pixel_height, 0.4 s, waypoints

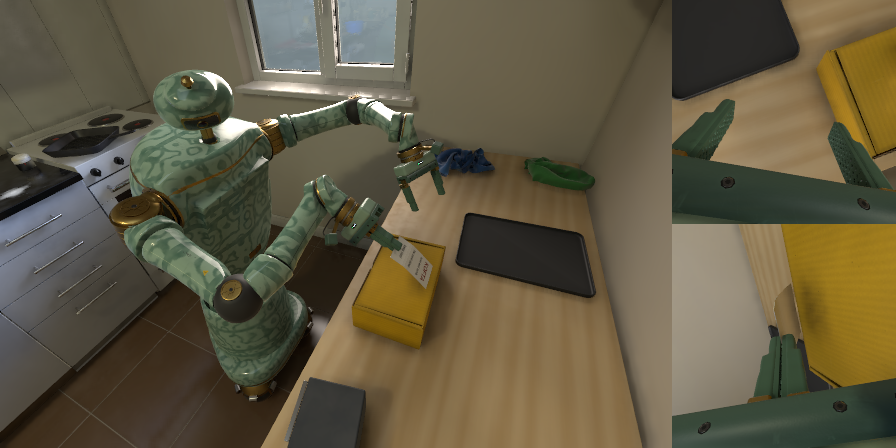R 102 505 520, 78 51 -36, -46 86 21, 0. L 221 514 713, 35 86 -36, -83 11 -54, 92. Base. Camera 670, -5 63 77, 100 7 0

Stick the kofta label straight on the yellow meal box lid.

R387253135501500501500 L427198156 B500500500
